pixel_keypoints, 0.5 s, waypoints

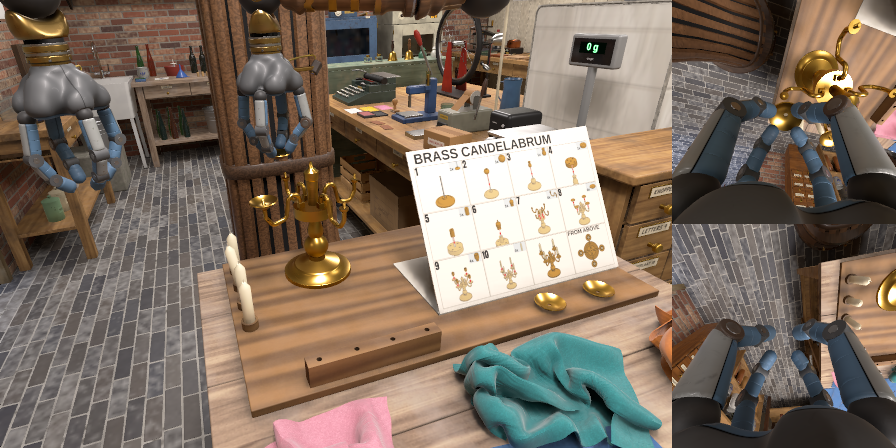R -422 -80 727, 4 90 44, 81 23 -54, 40, tips 0 -30 179, 30 0 179, 0 30 179, -30 0 179. L -124 -163 894, 4 90 44, 98 4 -19, 32, tips 0 28 177, 27 -1 178, 1 -24 177, -29 -1 178. Base. Camera 515, -4 -90 -44

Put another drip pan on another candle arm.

R229320500243423502262432498i500500500m500500500r500500500 L441318528455404528438403525t500493497i488501494m500511495r512501494
